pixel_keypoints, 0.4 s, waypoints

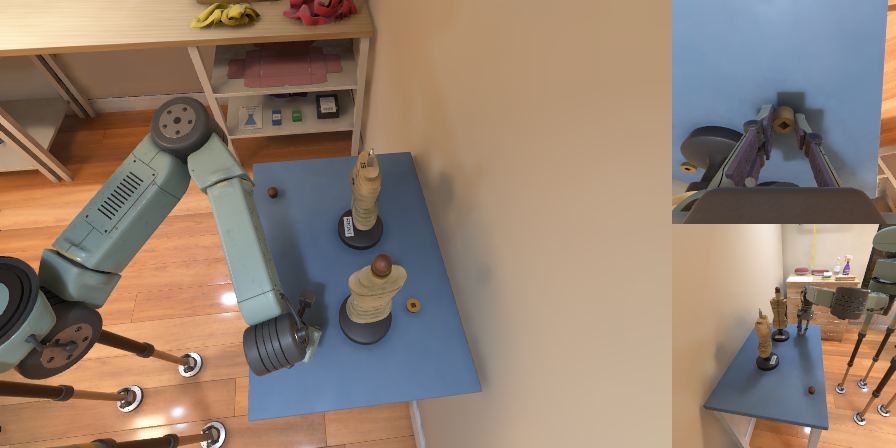R -66 231 688, 7 27 96, -94 -31 16, 26. Base. Camera 1518, 1 -51 -86

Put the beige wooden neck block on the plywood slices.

R459586352485611367470591379 B500500500
